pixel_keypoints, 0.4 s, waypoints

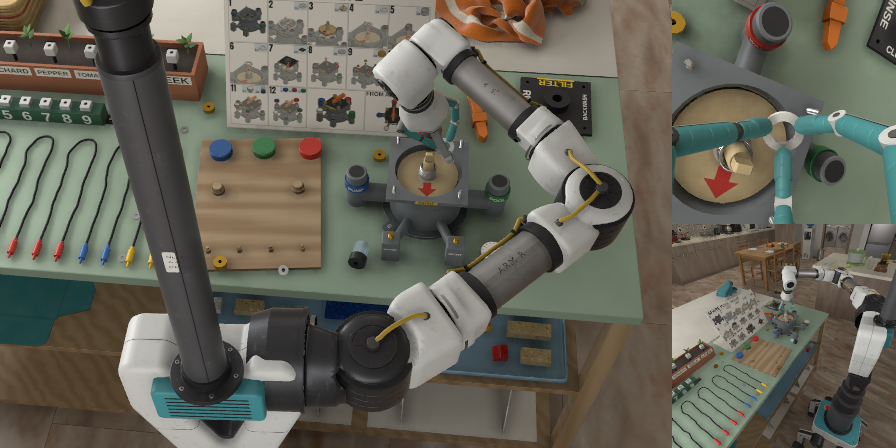R 200 -146 1636, 33 30 90, 93 7 -36, 22, tips 0 -18 198, 15 8 198, -15 8 199. Base. Camera 1411, -2 -57 -82

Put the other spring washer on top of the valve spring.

R597312478597365476612366481t500503500i493497498m507497498 B500500500
